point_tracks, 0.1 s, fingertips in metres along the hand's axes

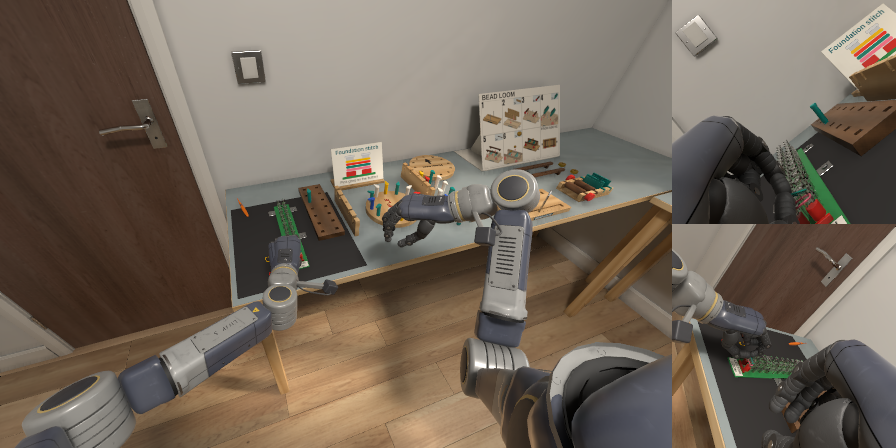R 132 32 613, -32 63 71, -87 -49 4, 14, tips 15 32 124, 21 62 126, 3 61 125, -13 62 122, -27 64 110. L -112 76 768, -6 13 99, 6 99 -13, 0, tips 18 -39 106, 19 -49 107, 6 -45 63, -10 -43 56, -22 -42 51. Base. Camera 597, 0 -76 -65
0: (425.5, 200.0, 0.528)
1: (402.2, 241.5, 0.613)
2: (388.4, 233.8, 0.614)
3 thumb: (0.015, 0.032, 0.124)
4 index: (0.021, 0.062, 0.126)
5 middle: (0.003, 0.061, 0.125)
6 ring: (-0.013, 0.062, 0.122)
7 little: (-0.027, 0.064, 0.110)
10: (289.6, 249.0, 0.650)
11: (294.4, 254.5, 0.767)
12: (294.1, 247.2, 0.770)
13 thumb: (0.018, -0.039, 0.106)
14 index: (0.019, -0.049, 0.107)
15 middle: (0.006, -0.045, 0.063)
16 ring: (-0.010, -0.043, 0.056)
17 little: (-0.022, -0.042, 0.051)
base: (0.000, 0.000, 0.000)

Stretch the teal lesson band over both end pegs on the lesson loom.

0: (425.5, 200.1, 0.529)
1: (402.3, 241.5, 0.613)
2: (388.5, 233.9, 0.614)
3 thumb: (0.015, 0.033, 0.124)
4 index: (0.021, 0.061, 0.126)
7 little: (-0.027, 0.063, 0.109)
10: (284.9, 247.3, 0.648)
11: (291.2, 254.8, 0.764)
12: (290.6, 247.5, 0.767)
13 thumb: (0.018, -0.045, 0.103)
14 index: (0.020, -0.043, 0.104)
16 ring: (-0.011, -0.043, 0.055)
17 little: (-0.021, -0.042, 0.051)
